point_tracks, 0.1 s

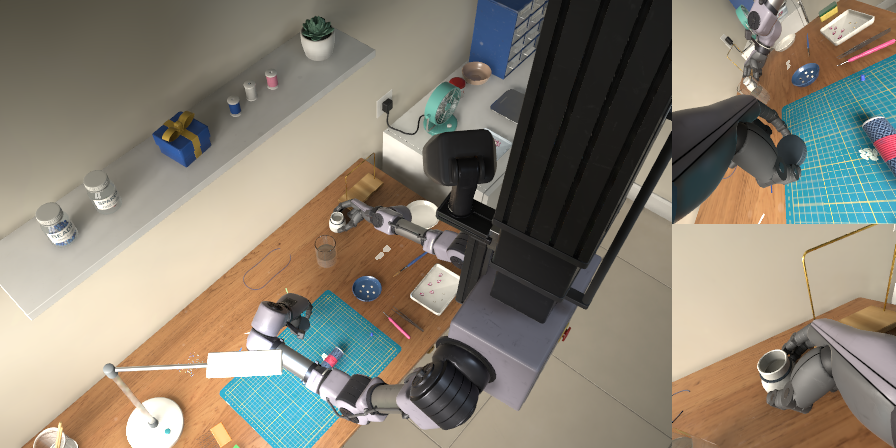R 9 -9 2104, -76 50 41, -21 -79 58, 47, tips 14 14 124, 23 76 126, 5 76 125, -11 40 60, -27 37 55. L -100 281 1833, 4 59 81, -44 74 -52, 27, tips 15 -16 125, 23 -72 126, 5 -45 62, -12 -43 55, -28 -41 51. Base. Camera 1719, -5 -59 -81
0: (366.2, 201.4, 2.054)
1: (339.8, 228.4, 2.084)
2: (335.5, 212.4, 2.123)
3: (0.014, 0.014, 0.124)
4: (0.023, 0.076, 0.126)
5: (0.005, 0.076, 0.125)
6: (-0.011, 0.040, 0.060)
7: (-0.027, 0.037, 0.055)
10: (296.1, 300.5, 1.736)
11: (296.0, 328.1, 1.820)
12: (303.7, 314.6, 1.845)
13: (0.015, -0.016, 0.125)
14: (0.023, -0.072, 0.126)
15: (0.005, -0.045, 0.062)
16: (-0.012, -0.043, 0.055)
17: (-0.028, -0.041, 0.051)
base: (0.000, 0.000, 0.000)

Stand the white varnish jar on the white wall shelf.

0: (366.3, 201.7, 2.055)
1: (339.4, 227.0, 2.089)
2: (336.1, 214.5, 2.119)
3: (0.020, 0.060, 0.109)
4: (0.021, 0.052, 0.119)
5: (0.005, 0.052, 0.117)
6: (-0.011, 0.041, 0.056)
7: (-0.027, 0.038, 0.052)
10: (296.1, 300.6, 1.736)
11: (297.3, 326.0, 1.824)
12: (302.5, 316.8, 1.841)
13: (0.018, -0.031, 0.122)
14: (0.022, -0.058, 0.123)
